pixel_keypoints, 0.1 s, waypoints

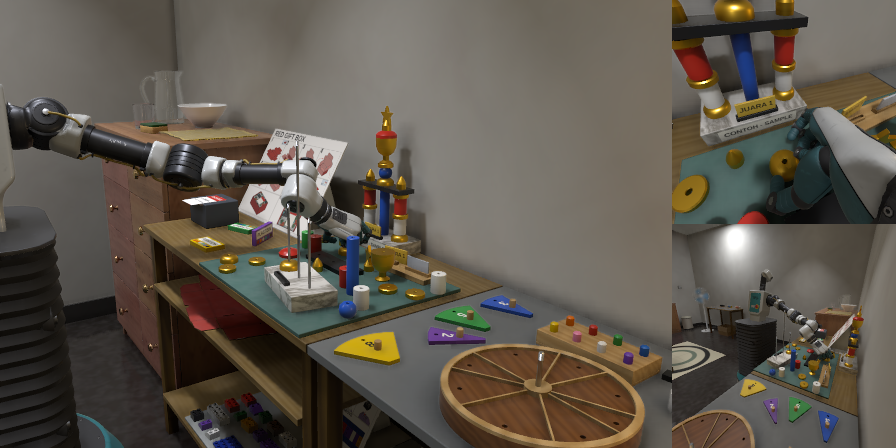R 29 50 1536, 5 64 76, 100 3 -9, 34, tips 15 13 109, 15 80 111, 6 44 74, -10 40 66, -21 39 60. Base. Camera 1210, 0 -96 -27

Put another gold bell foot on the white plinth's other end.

R508481500499527501523528500t501499501i500500500m500500500r500500500l500500499 B500500500
